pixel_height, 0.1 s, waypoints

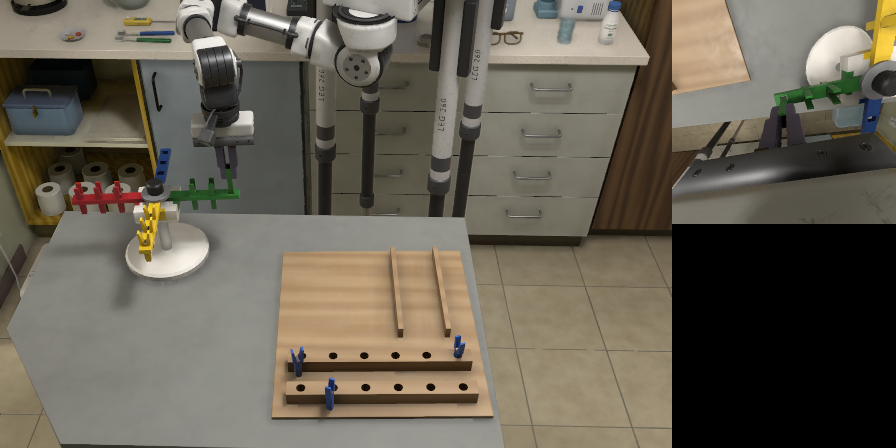R -207 823 1133, 1 100 0, -100 1 -6, 8. Base. Camera 1030, 0 64 76, 100 0 0

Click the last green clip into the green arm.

R229175194500499500498 B501500500
